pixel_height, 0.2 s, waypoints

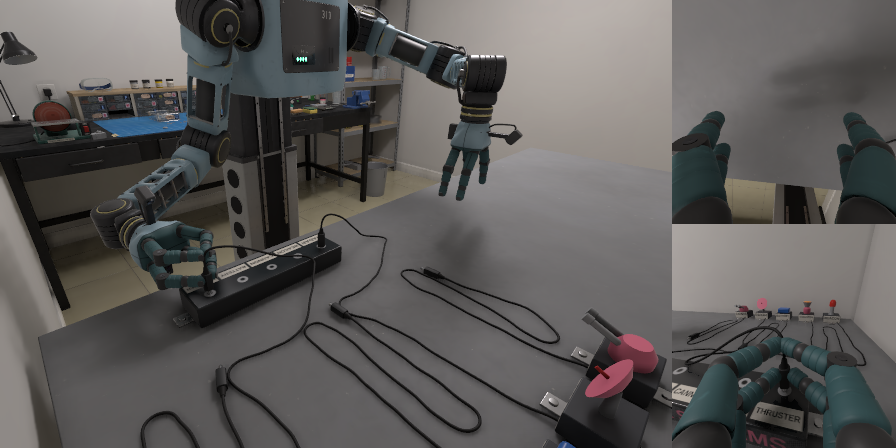R -186 271 423, 83 2 -56, -56 0 -83, 0, tips 19 -7 128, 19 3 127, -19 11 130, -19 -10 130. L 280 252 730, 0 100 0, -63 0 -77, 112, tips 19 66 131, 19 -66 131, -19 -66 131, -19 66 131. Base. Camera 349, 0 43 90, 100 -1 0

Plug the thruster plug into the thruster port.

R202269070500500500500t500526482i500465467m500456461r500543462 L463183097 B500500500
